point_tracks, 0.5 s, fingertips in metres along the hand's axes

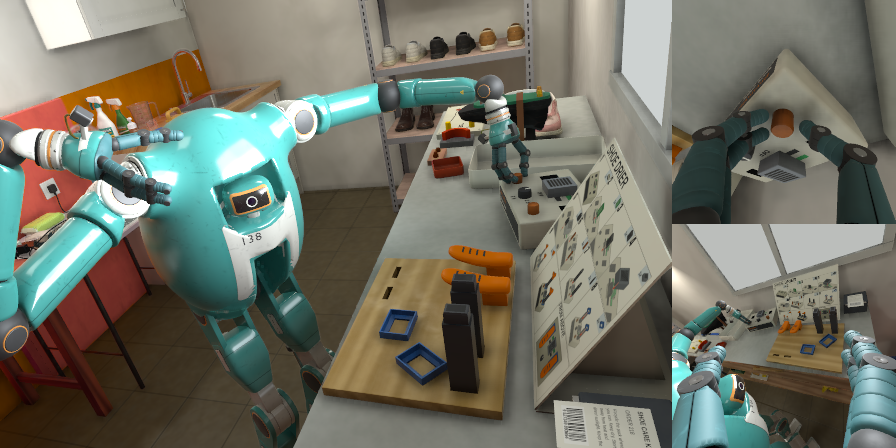R -265 -97 769, 97 9 23, 10 71 -70, 126, tips 0 -75 146, 12 74 147, -12 74 147. L 479 -131 1289, 35 93 12, 83 -37 42, 33, tips 0 26 146, 12 -24 147, -12 -24 146. Base. Camera 644, -20 -88 -44
0: (84.4, 152.6, 0.742)
1: (173.1, 134.6, 0.820)
2: (160.1, 192.7, 0.719)
3 thumb: (0.000, -0.075, 0.146)
4 index: (0.012, 0.074, 0.147)
5 middle: (-0.012, 0.074, 0.147)
10: (501.8, 130.4, 1.274)
11: (522.6, 170.2, 1.300)
12: (509.2, 176.8, 1.278)
13 thumb: (0.000, 0.026, 0.146)
14 index: (0.012, -0.024, 0.147)
15 middle: (-0.012, -0.024, 0.146)
base: (0.000, 0.000, 0.000)

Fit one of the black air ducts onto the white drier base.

0: (84.5, 152.4, 0.742)
1: (173.2, 134.5, 0.820)
2: (160.2, 192.5, 0.719)
10: (499.6, 111.5, 1.256)
11: (520.8, 152.3, 1.281)
12: (507.1, 158.7, 1.259)
14 index: (0.012, -0.025, 0.147)
